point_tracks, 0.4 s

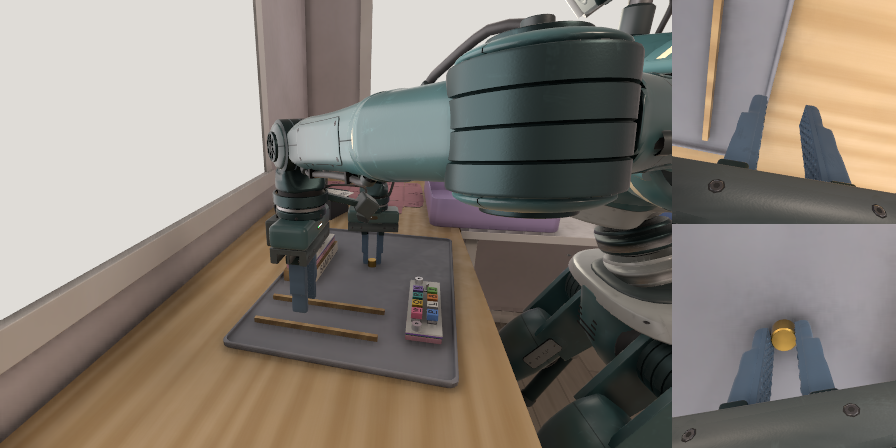R 84 79 874, 1 94 33, -100 -2 9, 19. L -44 101 523, 1 94 33, -23 32 -92, 28. Base. Camera 390, 0 -94 -33
0: (372.4, 207.7, 0.834)
1: (379.6, 257.2, 0.872)
2: (362.8, 256.7, 0.876)
10: (300.5, 213.3, 0.483)
11: (298.2, 304.1, 0.501)
12: (308.7, 287.0, 0.545)
base: (0.000, 0.000, 0.000)

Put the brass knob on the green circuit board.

0: (375.4, 203.4, 0.821)
1: (378.4, 253.7, 0.860)
2: (369.6, 253.4, 0.862)
